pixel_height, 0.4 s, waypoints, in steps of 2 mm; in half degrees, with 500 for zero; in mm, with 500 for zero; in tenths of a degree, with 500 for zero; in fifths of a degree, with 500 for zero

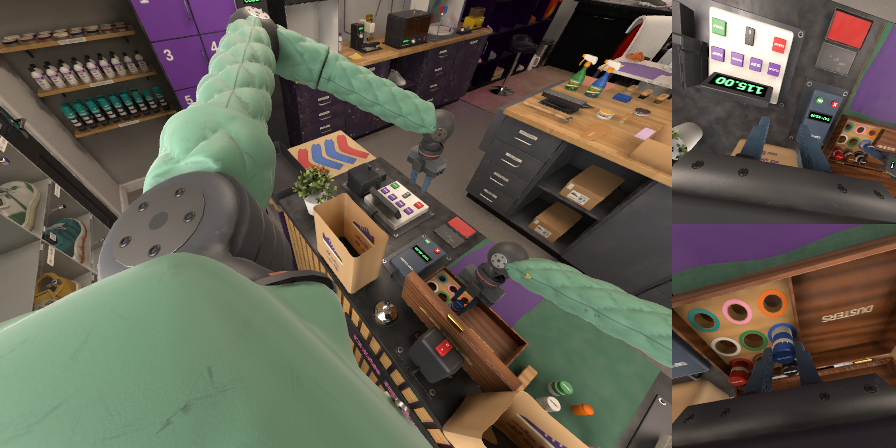R 376 738 292, -28 94 -19, 55 -1 -84, 29. L 278 561 636, 0 100 0, 57 0 -82, 40. Base. Head 55 50. Camera 1693, 0 77 64, 100 1 0

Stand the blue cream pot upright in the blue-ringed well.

R458303474501500500498 L417184566500500501500 B500501500
